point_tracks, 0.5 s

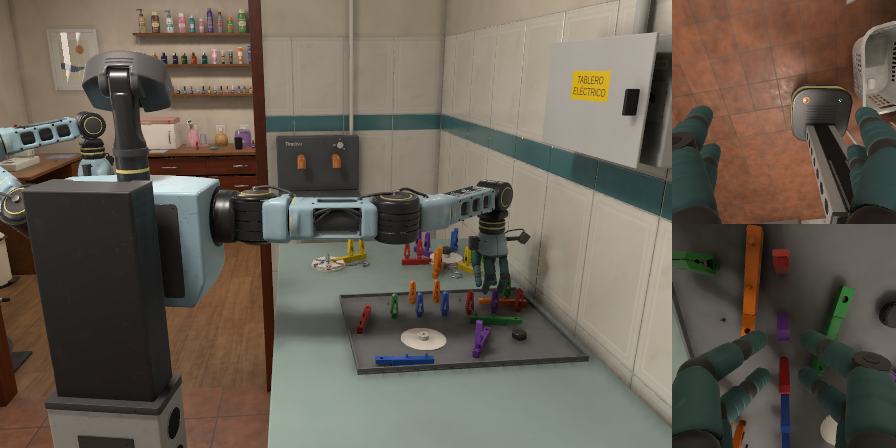R 370 145 1274, 4 96 27, 8 27 -96, 26, tips 19 -21 131, 19 21 131, -19 20 131, -19 -21 131. L -642 -48 1441, 1 96 28, 100 2 -9, 112, tips 19 66 131, 19 -66 131, -19 -66 131, -19 66 131. Base. Camera 582, -1 -96 -28
0: (490.5, 235.7, 1.241)
1: (485.1, 279.7, 1.295)
2: (491.9, 286.9, 1.252)
3: (0.019, -0.021, 0.131)
4: (0.019, 0.021, 0.131)
5: (-0.019, 0.020, 0.131)
6: (-0.019, -0.021, 0.131)
10: (93.6, 161.8, 1.407)
11: (122.7, 205.9, 1.434)
12: (76.6, 205.0, 1.447)
13: (0.019, 0.066, 0.131)
14: (0.019, -0.066, 0.131)
15: (-0.019, -0.066, 0.131)
16: (-0.019, 0.066, 0.131)
base: (0.000, 0.000, 0.000)

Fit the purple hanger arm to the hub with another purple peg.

0: (488.8, 244.8, 1.246)
1: (485.5, 290.1, 1.289)
2: (488.6, 293.4, 1.270)
3: (0.019, -0.010, 0.131)
4: (0.019, 0.011, 0.131)
5: (-0.019, 0.011, 0.131)
6: (-0.019, -0.011, 0.131)
10: (93.6, 161.8, 1.407)
11: (122.7, 205.9, 1.434)
12: (76.6, 205.1, 1.447)
